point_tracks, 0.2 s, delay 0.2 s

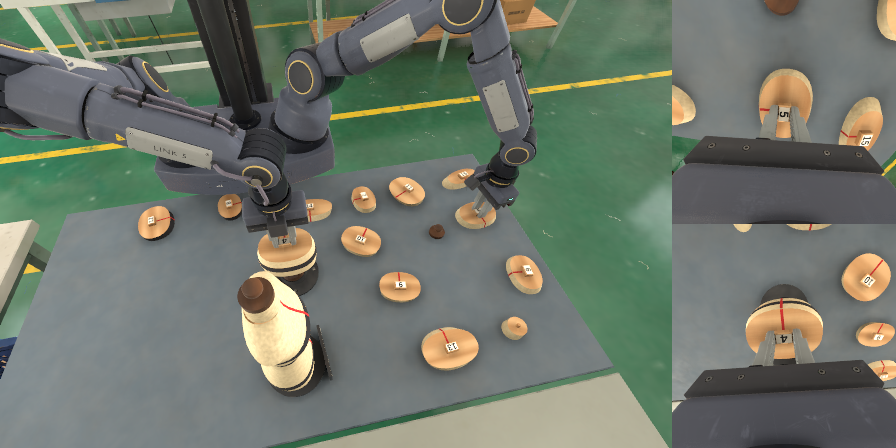R -108 33 639, 1 58 81, 98 -15 9, 25. L 390 -38 834, 2 58 81, -32 -77 56, 17. Base. Camera 691, -2 -58 -81
0: (272.8, 201.9, 0.542)
1: (272.3, 240.4, 0.637)
2: (293.9, 237.0, 0.641)
10: (496.9, 177.8, 0.737)
11: (474.8, 203.8, 0.845)
12: (482.7, 213.9, 0.824)
base: (0.000, 0.000, 0.000)

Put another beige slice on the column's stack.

0: (272.9, 201.7, 0.543)
1: (268.2, 241.1, 0.637)
2: (298.0, 236.5, 0.643)
10: (497.0, 177.7, 0.737)
11: (476.6, 206.0, 0.840)
12: (480.9, 211.5, 0.828)
base: (0.000, 0.000, 0.001)
